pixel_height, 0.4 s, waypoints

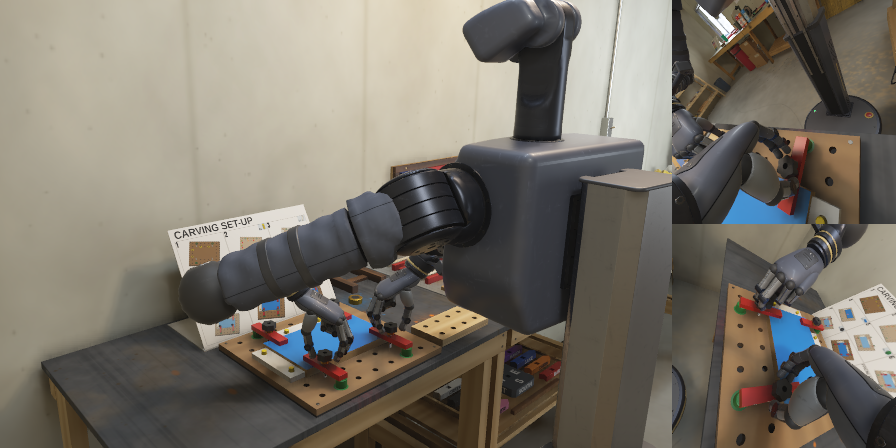R 129 573 1204, 0 100 1, -99 0 -12, 33, tips 16 23 124, 24 71 125, 5 71 125, -10 42 56, -22 41 51. L -21 572 1073, 0 100 0, -99 0 11, 35, tips 15 -21 124, 23 -71 125, 6 -72 125, -10 -43 56, -22 -42 51. Base. Camera 628, 0 26 96, 100 0 0

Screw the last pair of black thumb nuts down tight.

R390324056499412500501t499499500i499500500m501500500r500499504l500499503 L324352056501418500501t500500500i500499500m501500500r500502506l501502507 B500500500
